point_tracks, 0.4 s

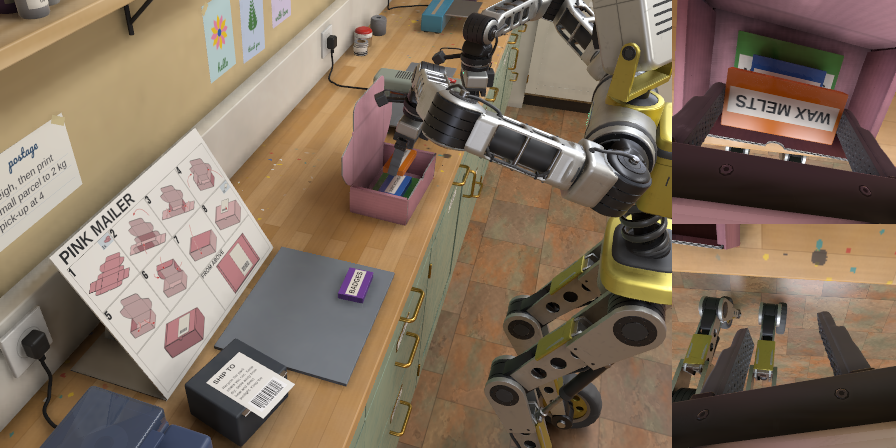R 317 -263 1532, 0 80 60, 6 -60 80, 60. L 149 -150 1460, -21 72 66, 39 -55 74, 99. Base. Camera 862, 0 -80 -60
0: (473.9, 66.1, 1.460)
1: (469.2, 121.4, 1.501)
2: (465.6, 106.0, 1.564)
10: (415.6, 113.2, 1.381)
11: (408.2, 145.2, 1.504)
12: (391.6, 170.0, 1.416)
base: (0.000, 0.000, 0.000)

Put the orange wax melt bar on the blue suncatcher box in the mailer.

0: (473.9, 66.2, 1.461)
1: (469.2, 121.4, 1.501)
2: (465.6, 106.0, 1.564)
10: (411.1, 130.5, 1.414)
11: (403.5, 161.0, 1.534)
12: (388.0, 184.6, 1.452)
